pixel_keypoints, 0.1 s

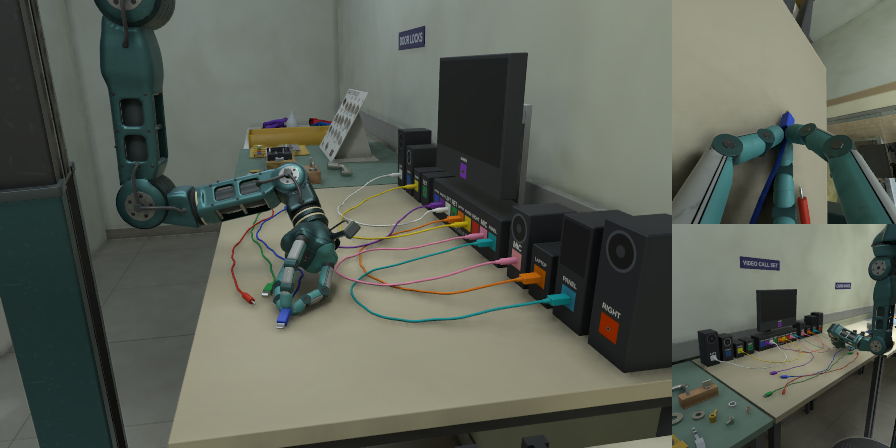R -71 121 752, -24 71 -66, -91 -41 -10, 2, tips 0 -10 153, 9 5 154, -7 4 152. Base. Camera 1210, -3 -95 -30

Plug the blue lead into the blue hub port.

R474525498458614497447608498t500505497i493495496m507496497 B500500500
